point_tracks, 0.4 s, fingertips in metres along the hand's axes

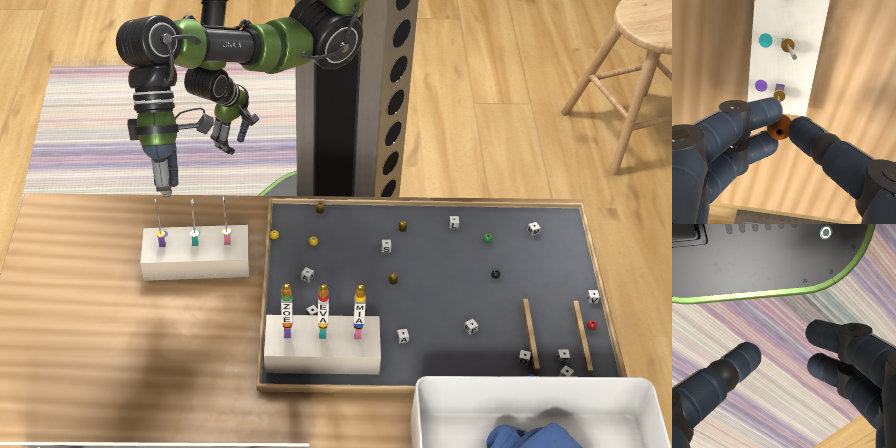R -243 -196 2307, -3 68 73, -62 56 -55, 27, tips 0 -23 145, 12 22 147, -12 22 147. L -271 -65 1545, -1 68 73, 11 73 -68, 4, tips 0 11 146, 12 -10 147, -12 -10 146. Base. Camera 2102, 2 -68 -73
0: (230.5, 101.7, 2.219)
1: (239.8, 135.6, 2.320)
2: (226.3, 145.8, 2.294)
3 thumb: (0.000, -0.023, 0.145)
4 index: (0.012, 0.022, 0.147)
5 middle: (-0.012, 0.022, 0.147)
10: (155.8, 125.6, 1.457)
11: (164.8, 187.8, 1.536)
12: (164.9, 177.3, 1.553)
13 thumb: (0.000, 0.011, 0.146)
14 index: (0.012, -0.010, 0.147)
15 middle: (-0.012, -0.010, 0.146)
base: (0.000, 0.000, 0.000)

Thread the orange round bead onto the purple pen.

0: (230.5, 101.7, 2.220)
1: (239.8, 135.6, 2.320)
2: (226.3, 145.8, 2.294)
3 thumb: (0.000, -0.023, 0.146)
4 index: (0.012, 0.021, 0.147)
5 middle: (-0.012, 0.021, 0.147)
10: (133.6, 126.2, 1.456)
11: (142.9, 187.6, 1.537)
12: (143.8, 178.8, 1.551)
13 thumb: (0.000, 0.005, 0.144)
14 index: (0.012, -0.005, 0.145)
15 middle: (-0.012, -0.006, 0.145)
